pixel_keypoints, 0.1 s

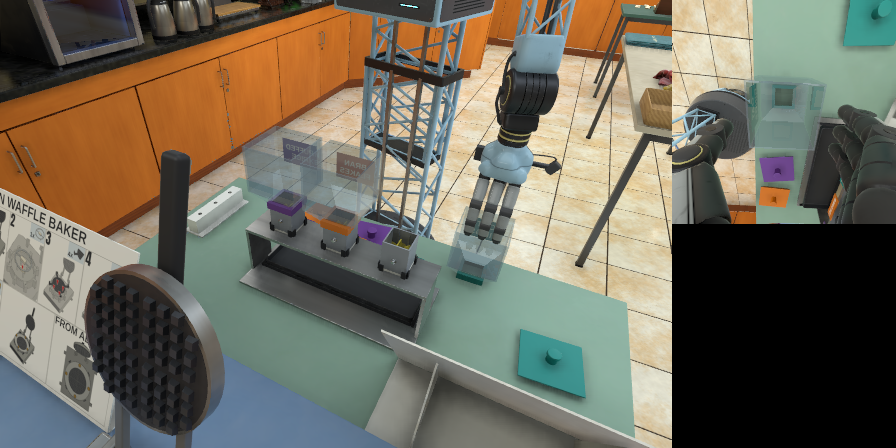R 356 -29 919, -2 79 61, -45 54 -71, 138, tips 0 -82 176, 30 79 178, 0 79 178, -30 79 178. Camera 732, 2 -79 -61

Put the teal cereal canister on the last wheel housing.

R664424516655467511645518519t500500500r500500500
